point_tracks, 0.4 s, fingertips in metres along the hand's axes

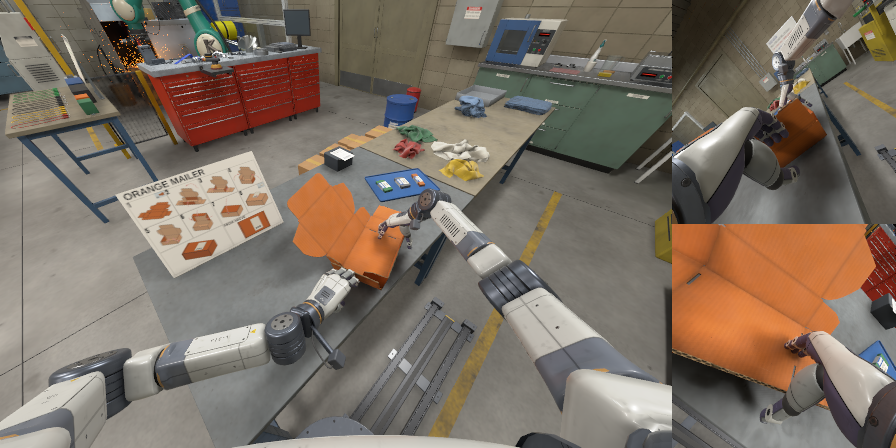R 220 63 838, 9 78 61, -81 -30 50, 96, tips 16 -10 123, 21 106 124, 4 108 125, -13 107 122, -28 105 102. L 32 190 613, 33 28 90, -50 86 -8, 47, tips 15 -16 124, 21 -78 125, 4 -78 125, -12 -78 122, -28 -80 109. Base. Head -2 45. Camera 1460, 0 -71 -70
0: (396.4, 213.8, 0.764)
1: (409.0, 245.1, 0.809)
2: (379.7, 234.7, 0.867)
3 thumb: (0.016, -0.010, 0.123)
4 index: (0.021, 0.106, 0.124)
5 middle: (0.004, 0.108, 0.125)
6 ring: (-0.013, 0.107, 0.122)
7 little: (-0.028, 0.105, 0.102)
10: (331.4, 292.5, 0.504)
11: (340.5, 303.3, 0.610)
12: (352.6, 281.5, 0.615)
13 thumb: (0.015, -0.016, 0.124)
14 index: (0.021, -0.078, 0.125)
15 middle: (0.004, -0.078, 0.125)
16 ring: (-0.012, -0.078, 0.122)
17 little: (-0.028, -0.080, 0.109)
base: (0.000, 0.000, 0.000)
head: (-0.043, 0.782)

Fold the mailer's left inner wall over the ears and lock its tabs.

0: (395.7, 215.5, 0.770)
1: (408.8, 246.7, 0.813)
2: (379.6, 236.6, 0.872)
3 thumb: (0.016, -0.007, 0.123)
5 middle: (0.005, 0.107, 0.126)
7 little: (-0.029, 0.104, 0.102)
10: (342.2, 283.2, 0.529)
11: (351.1, 285.9, 0.643)
12: (359.2, 264.3, 0.639)
15 middle: (0.004, -0.077, 0.126)
17 little: (-0.027, -0.080, 0.109)
